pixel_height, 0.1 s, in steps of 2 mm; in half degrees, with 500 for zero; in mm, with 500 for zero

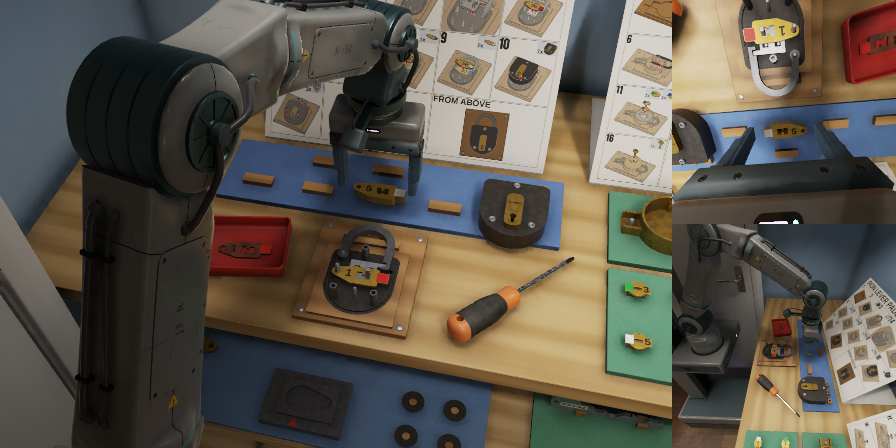R 18 672 665, 0 100 -1, -97 0 25, 84. Camera 1584, -4 75 66, 100 6 0

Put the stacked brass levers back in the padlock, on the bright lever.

R379174454501500500500
